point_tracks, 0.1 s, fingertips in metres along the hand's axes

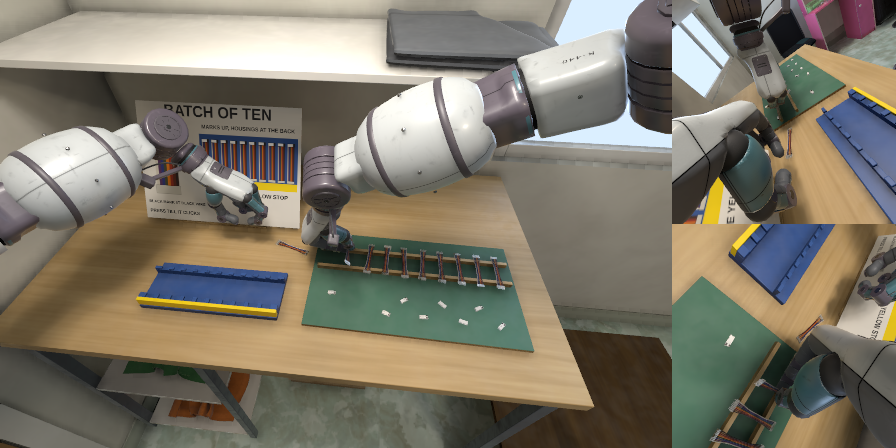R 22 51 758, 60 40 70, -80 18 58, 0, tips 21 50 152, 25 66 154, 9 55 80. L -218 -3 773, 7 70 71, -99 -3 13, 9, tips 24 -37 133, 26 -79 135, 9 -54 92. Base. Head 0 46. Camera 630, 0 -70 -72
0: (311.3, 224.6, 0.675)
1: (348.0, 244.3, 0.753)
2: (341.1, 245.4, 0.764)
3 thumb: (0.021, 0.050, 0.152)
4 index: (0.025, 0.066, 0.154)
5 middle: (0.009, 0.055, 0.080)
10: (228.1, 182.0, 0.687)
11: (237.8, 221.4, 0.775)
12: (249.6, 221.7, 0.771)
13 thumb: (0.024, -0.037, 0.133)
14 index: (0.026, -0.079, 0.135)
15 middle: (0.009, -0.054, 0.092)
base: (0.000, 0.000, 0.000)
head: (-0.001, 0.798)

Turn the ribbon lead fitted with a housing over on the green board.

0: (311.6, 224.7, 0.675)
1: (348.3, 244.3, 0.753)
2: (341.3, 245.5, 0.765)
3 thumb: (0.024, 0.063, 0.148)
4 index: (0.027, 0.054, 0.150)
5 middle: (0.009, 0.056, 0.079)
10: (228.1, 182.0, 0.687)
11: (237.9, 221.4, 0.775)
12: (249.5, 221.7, 0.771)
